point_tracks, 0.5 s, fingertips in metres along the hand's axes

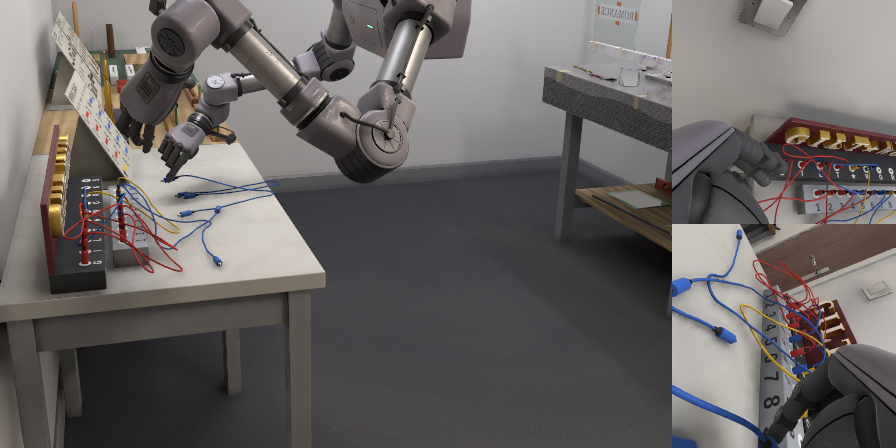R -404 -118 2068, -54 83 11, -5 10 -99, 0, tips 13 37 124, 22 60 126, 5 44 68, -12 41 60, -27 39 55. L -284 -192 1365, 10 13 99, 81 -58 0, 96, tips 15 12 123, 26 -105 124, 5 -106 125, -16 -106 122, -40 -102 103. Base. Camera 648, 0 -94 -34
0: (194.6, 133.0, 2.055)
1: (169.9, 174.5, 2.078)
2: (167.9, 174.9, 2.058)
3 thumb: (0.013, 0.037, 0.124)
4 index: (0.022, 0.060, 0.126)
5 middle: (0.005, 0.044, 0.068)
6 ring: (-0.012, 0.041, 0.060)
7 little: (-0.027, 0.039, 0.055)
10: (133.9, 81.3, 1.247)
11: (187.9, 82.7, 1.365)
12: (129.0, 124.6, 1.365)
13 thumb: (0.015, 0.012, 0.123)
14 index: (0.026, -0.105, 0.124)
15 middle: (0.005, -0.106, 0.125)
16 ring: (-0.016, -0.106, 0.122)
17 little: (-0.040, -0.102, 0.103)
base: (0.000, 0.000, 0.000)

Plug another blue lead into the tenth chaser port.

0: (159.9, 101.2, 2.068)
1: (156.5, 149.7, 2.099)
2: (152.1, 150.0, 2.081)
3 thumb: (0.014, 0.041, 0.123)
4 index: (0.022, 0.055, 0.124)
5 middle: (0.005, 0.044, 0.067)
6 ring: (-0.011, 0.041, 0.060)
7 little: (-0.027, 0.038, 0.055)
10: (133.9, 81.5, 1.247)
11: (187.9, 82.9, 1.365)
12: (129.1, 124.8, 1.365)
